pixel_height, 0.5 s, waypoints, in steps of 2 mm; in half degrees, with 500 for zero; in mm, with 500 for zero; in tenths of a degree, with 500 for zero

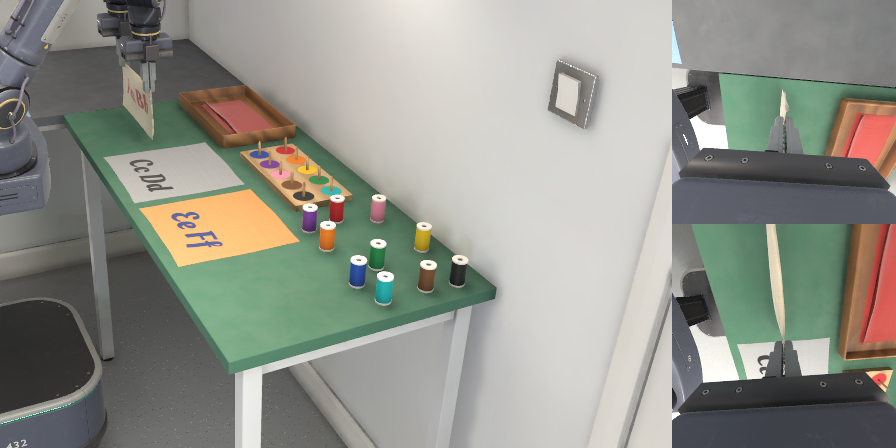R -403 695 1893, 0 100 1, 88 -1 48, 2. L -499 695 2067, 1 100 1, 88 -1 48, 2. Base. Camera 1617, 3 48 88, 100 -6 0

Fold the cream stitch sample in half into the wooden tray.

R174068481506500488501 L148044481506499487501 B500500500
